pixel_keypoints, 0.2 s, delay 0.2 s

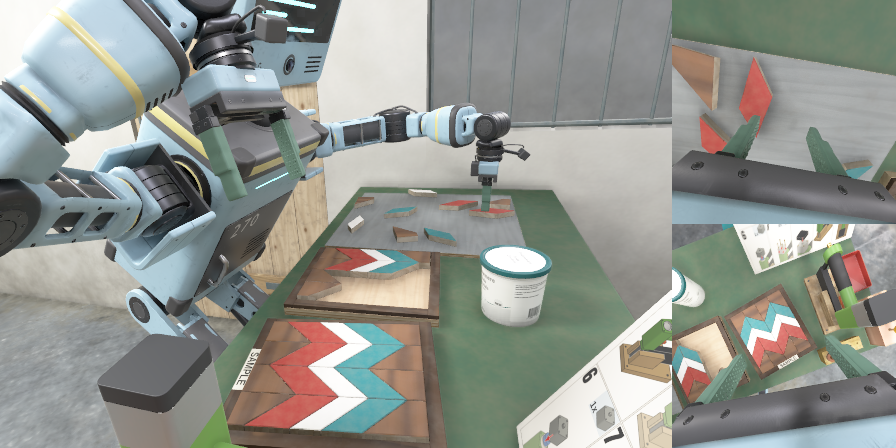R -79 -54 465, 33 93 14, -44 28 -85, 110. L 416 -60 1112, 6 93 36, -36 36 -86, 65. Base. Camera 444, -7 -93 -36

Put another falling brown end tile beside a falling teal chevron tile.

R394278500 L665393559660460560663447555 B500500500
